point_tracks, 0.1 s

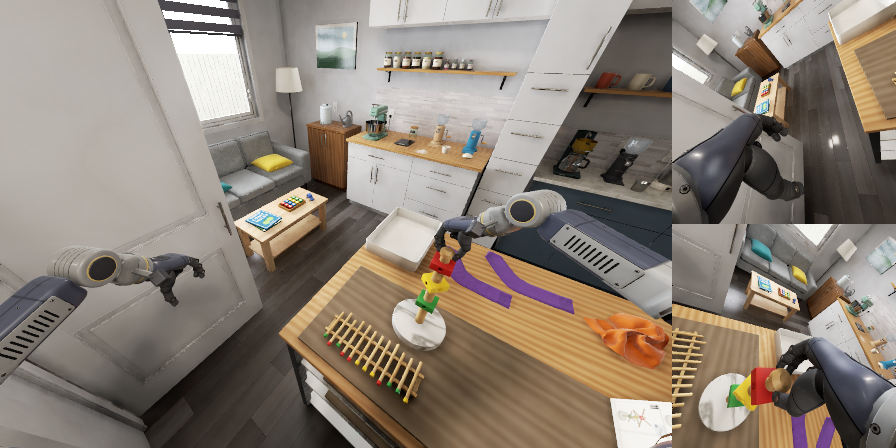R 312 77 623, 1 80 61, -41 -55 73, 30, tips 12 24 124, 25 69 125, 6 69 125, -10 41 61, -21 39 55. L -400 168 601, -3 78 62, -20 60 -77, 74, tips 15 -2 124, 24 -91 125, 7 -91 126, -10 -40 66, -21 -39 60. Base. Head 0 37. Camera 1711, 0 -80 -61
0: (462.0, 215.5, 0.550)
1: (454.5, 256.6, 0.605)
2: (440.7, 245.1, 0.641)
3: (0.012, 0.024, 0.124)
4: (0.025, 0.069, 0.125)
5: (0.006, 0.069, 0.125)
6: (-0.010, 0.041, 0.061)
7: (-0.021, 0.039, 0.055)
10: (166.2, 254.6, 0.526)
11: (172.6, 301.0, 0.565)
12: (197.8, 272.1, 0.637)
13: (0.015, -0.002, 0.124)
14: (0.024, -0.091, 0.125)
15: (0.007, -0.091, 0.126)
16: (-0.010, -0.040, 0.066)
17: (-0.021, -0.039, 0.060)
base: (0.000, 0.000, 0.000)
head: (0.001, 0.650)

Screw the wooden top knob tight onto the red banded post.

0: (462.1, 215.2, 0.550)
1: (451.4, 254.6, 0.610)
2: (443.0, 246.5, 0.635)
3: (0.019, 0.057, 0.112)
4: (0.022, 0.052, 0.120)
5: (0.006, 0.053, 0.119)
6: (-0.010, 0.041, 0.059)
7: (-0.021, 0.039, 0.054)
10: (166.6, 254.5, 0.527)
11: (172.9, 300.8, 0.566)
12: (198.0, 272.0, 0.638)
14: (0.024, -0.092, 0.125)
17: (-0.022, -0.039, 0.059)
head: (0.002, 0.650)
